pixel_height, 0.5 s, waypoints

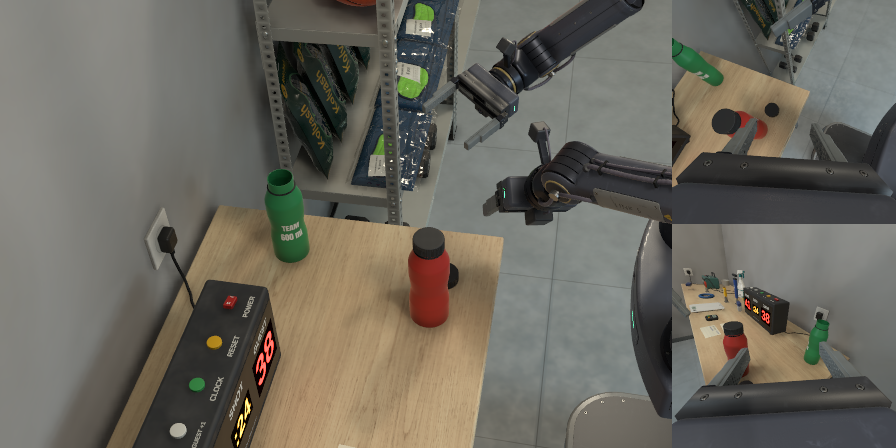R 122 1041 1277, -79 21 -58, -62 -20 76, 100. L 207 1048 1058, -25 81 53, 97 20 15, 76. Camera 1305, -6 71 71, 100 8 0

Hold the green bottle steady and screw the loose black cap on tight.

R356166170481511498500 L461226131446538492500
